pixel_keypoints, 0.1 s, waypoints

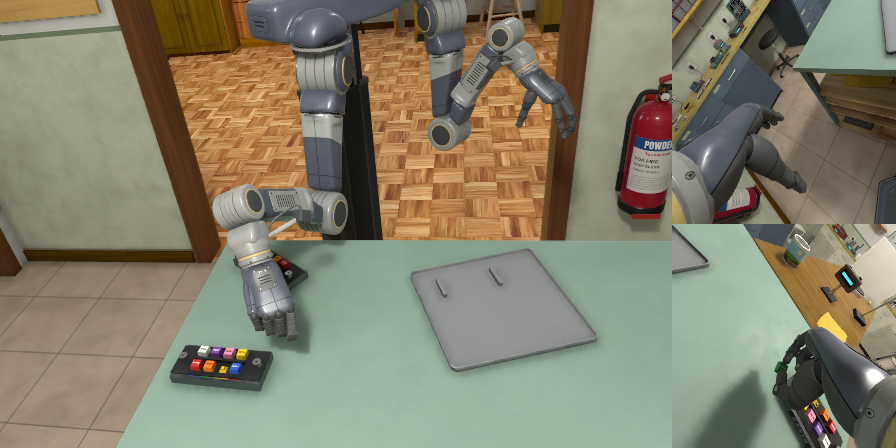R -86 192 1016, 13 82 56, 35 49 -80, 5, tips 18 32 107, 18 60 108, 7 45 62, -10 43 56, -22 42 51. L 494 -230 1381, 12 82 56, -72 -31 62, 96, tips 15 12 123, 21 -106 124, 4 -106 125, -13 -107 122, -28 -104 102. Base. Camera 775, -12 -82 -55

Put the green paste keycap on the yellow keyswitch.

R387604487403675486402687489t500506497i501493497m500499501r500500500l500500500 L708284500 B500500500
